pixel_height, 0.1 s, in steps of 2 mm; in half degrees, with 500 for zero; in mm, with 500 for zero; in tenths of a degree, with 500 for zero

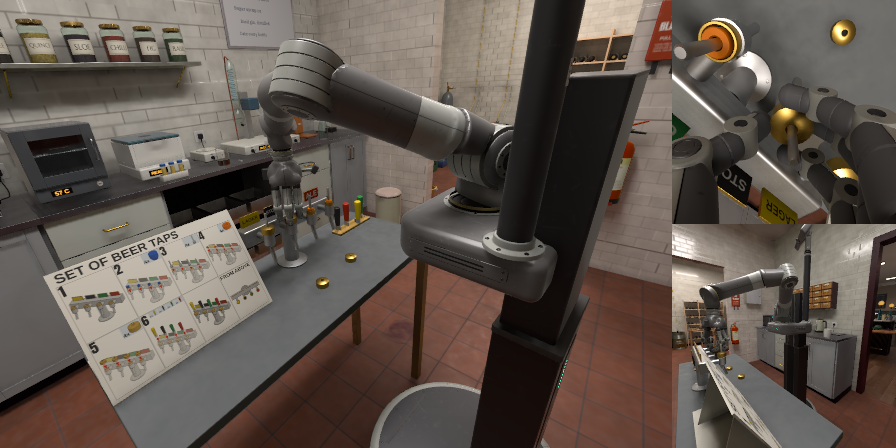R -168 380 920, 0 100 0, 14 0 -99, 34, tips 0 -23 175, 30 4 172, 0 34 179, -30 5 172. Base. Camera 1392, -3 42 91, 100 6 0

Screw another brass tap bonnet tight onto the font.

R289214506500501500485t500507498i500499500m500491499r500499500 B500500500
